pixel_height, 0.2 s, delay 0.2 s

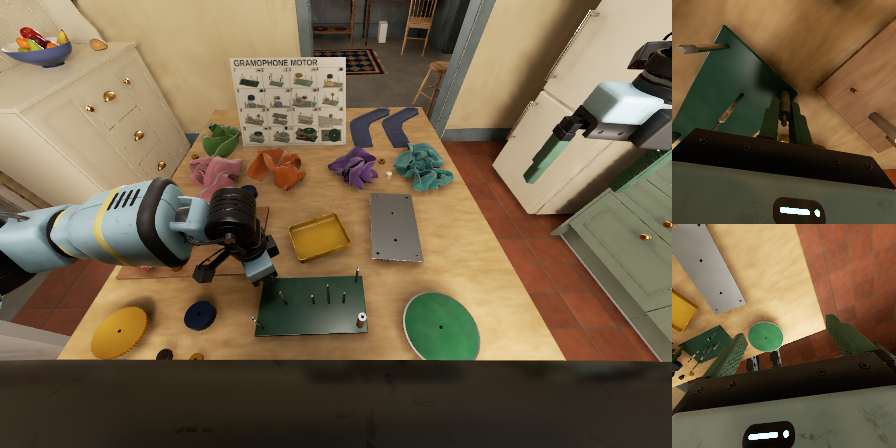R 363 224 263, 1 100 -1, 98 -1 -17, 110. L -160 475 223, 0 100 0, -53 0 85, 14. Base. Head 0 52. Camera 533, 0 79 62, 100 0 0

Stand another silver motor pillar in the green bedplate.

R575177309 L265274058500500500514 B500500500
